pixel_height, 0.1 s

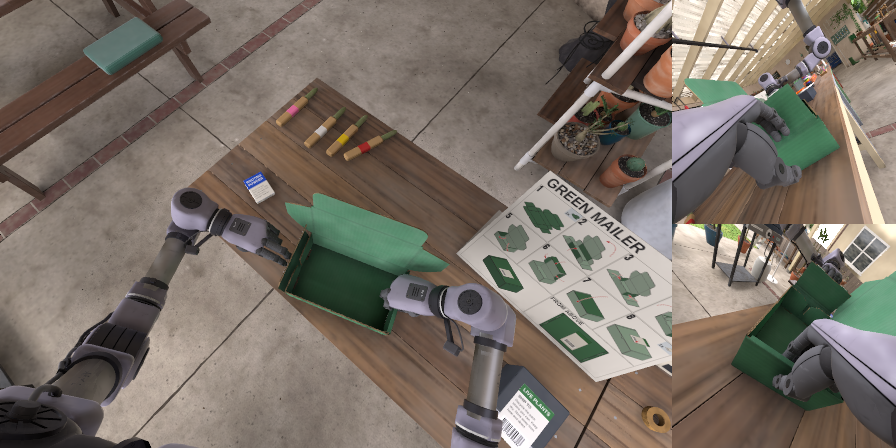R 141 762 85, -8 100 -1, -93 -7 36, 4, tips 15 36 124, 21 54 126, 5 55 125, -12 43 55, -28 40 51. L -147 729 196, 52 83 -20, -77 56 30, 47, tips 15 -16 124, 23 -78 125, 5 -77 125, -11 -40 66, -27 -37 59. Base. Camera 811, 0 93 36, 100 0 0

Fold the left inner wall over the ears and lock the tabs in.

R394305047500500500496t504527488i498485494m500489495r500500501l500500500 L286260090496500491501t500499500i500501500m500499500r500500500l500499500 B500500500
